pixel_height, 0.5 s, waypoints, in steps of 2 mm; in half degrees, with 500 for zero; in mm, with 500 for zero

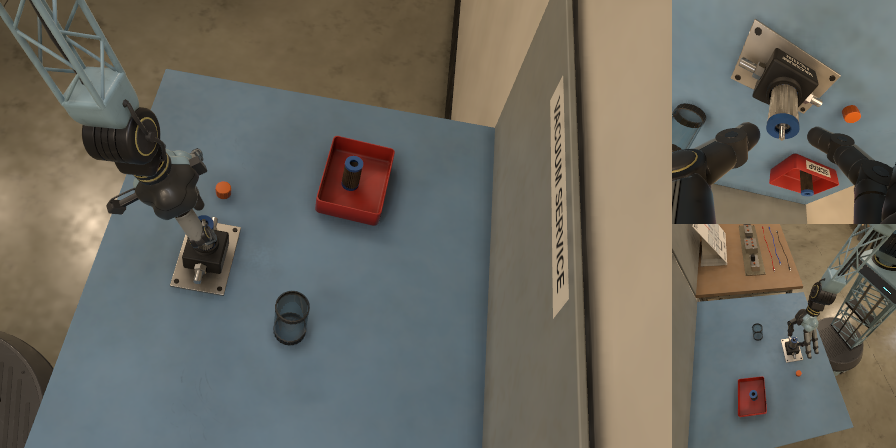R -122 1124 723, 35 93 12, -34 1 94, 48, tips 0 -37 176, 30 123 159, 0 35 178, -30 122 159. Camera 2078, 8 84 54, 99 -10 0

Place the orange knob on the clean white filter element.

R202202493493488507499t500500500i500503497m500499500r500504496
